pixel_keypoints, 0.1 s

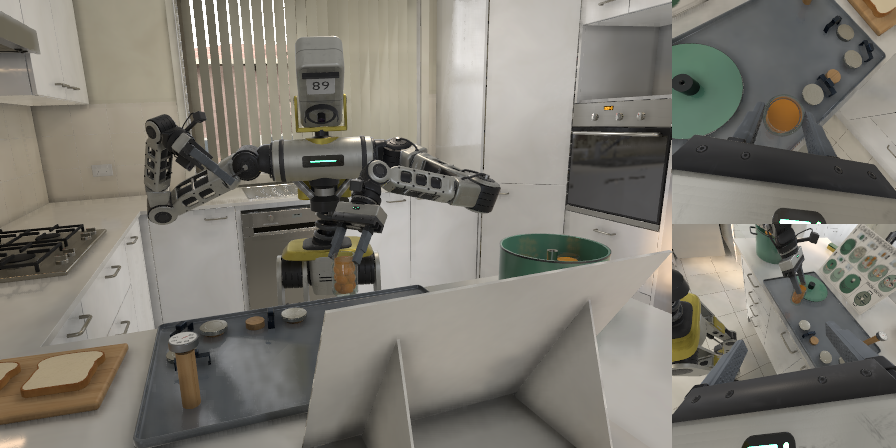R -287 -126 1107, 80 58 -18, -9 -17 -98, 110. L 20 70 968, -34 88 -33, -81 -10 57, 53. Base. Camera 430, -4 -97 -23

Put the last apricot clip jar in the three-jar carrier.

R350384500 L542456495515524484541529495 B500500500
